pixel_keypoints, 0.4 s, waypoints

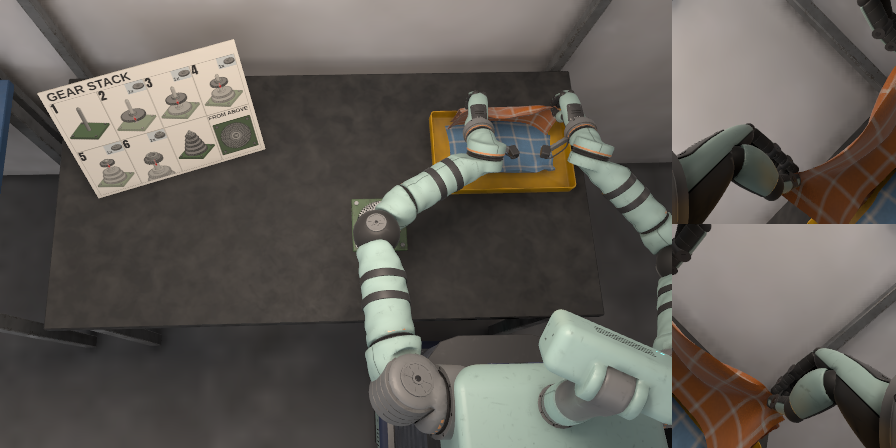R 507 -275 1392, -3 -21 98, -1 -98 -21, 0, tips 14 30 104, 17 42 105, 3 40 105. L 313 -272 1387, -3 -20 98, 1 98 20, 0, tips 12 -28 104, 18 -38 104, 4 -37 104. Base. Camera 1399, 2 -27 -96

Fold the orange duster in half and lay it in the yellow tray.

R733353521712363520712349521t501514495i499491496m501495497 L645355522631364521631350522t502485495i499509495m500504498 B500500500
